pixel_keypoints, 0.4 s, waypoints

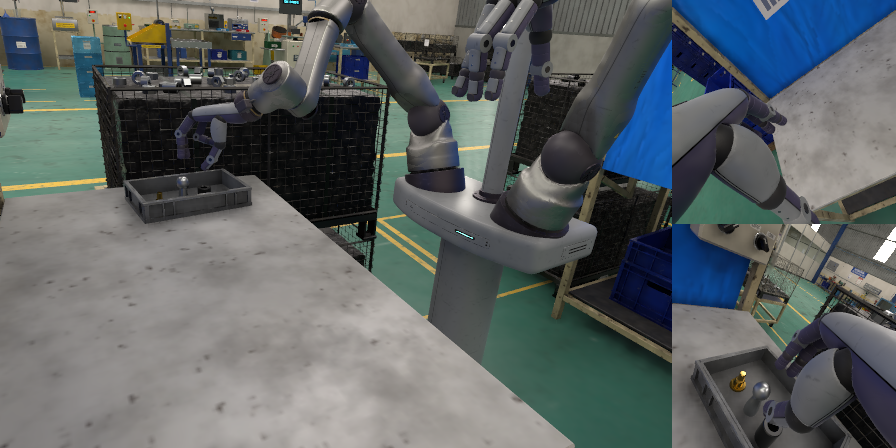R -302 -141 1024, -41 87 29, -87 -47 18, 40, tips 17 23 137, 25 80 138, 5 80 137, -11 31 88. L 196 -158 544, -7 92 39, 84 -16 51, 106, tips 17 12 136, 28 -115 137, 5 -116 138, -18 -116 134. Camera 405, 6 -92 -39

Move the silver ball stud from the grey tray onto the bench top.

R378327502372415501347394503t500499500i500500500m500500500r500500500 L693127500
